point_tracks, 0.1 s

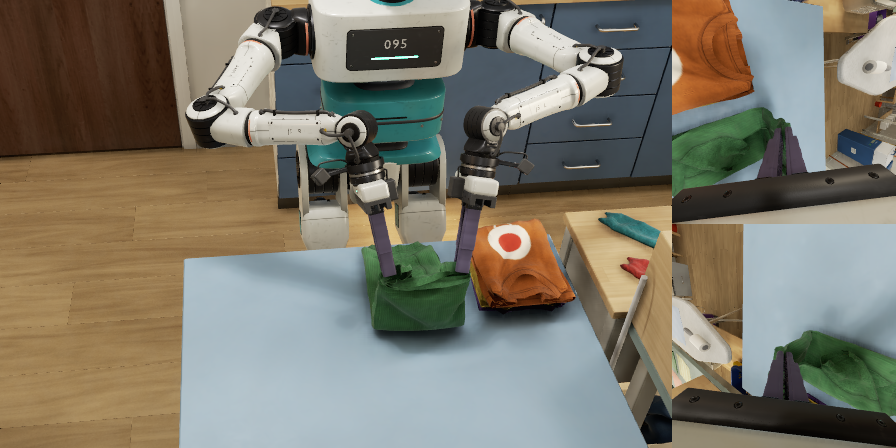R 94 81 1508, 22 96 19, -11 -17 98, 3. L 230 75 1518, -14 98 16, 11 17 -98, 6. Base. Camera 2037, 2 -75 -66
0: (372.8, 204.0, 1.485)
1: (388.1, 268.9, 1.497)
2: (386.0, 266.0, 1.520)
10: (471.7, 199.5, 1.499)
11: (462.6, 265.6, 1.505)
12: (458.9, 262.4, 1.531)
base: (0.000, 0.000, 0.000)

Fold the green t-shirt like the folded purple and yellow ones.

0: (374.4, 209.8, 1.474)
1: (389.7, 275.0, 1.486)
2: (387.8, 272.4, 1.506)
10: (473.7, 205.2, 1.488)
11: (464.4, 271.7, 1.494)
12: (461.0, 268.7, 1.518)
base: (-0.014, 0.000, 0.000)
